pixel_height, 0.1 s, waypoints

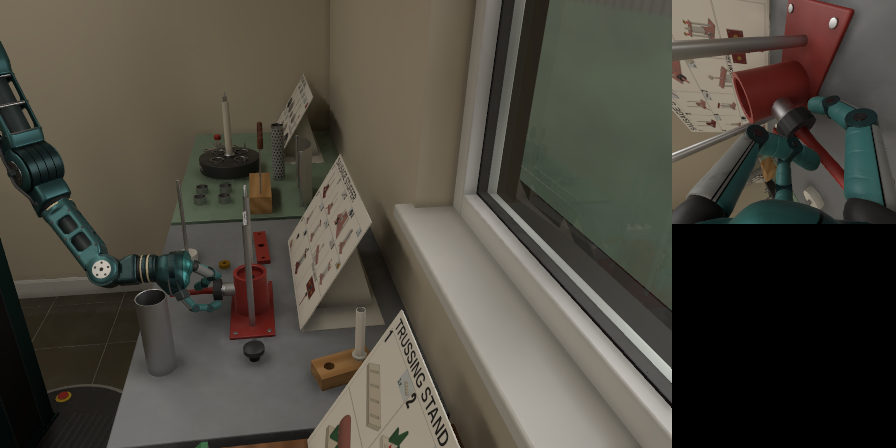R -258 688 1051, 72 56 40, -68 68 27, 58, tips 0 29 107, 35 20 153, -36 21 153. Base. Camera 766, 0 45 89, 100 -1 0

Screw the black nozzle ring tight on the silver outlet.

R219285077500500500507t500500500i505503500m495503500 B500500500
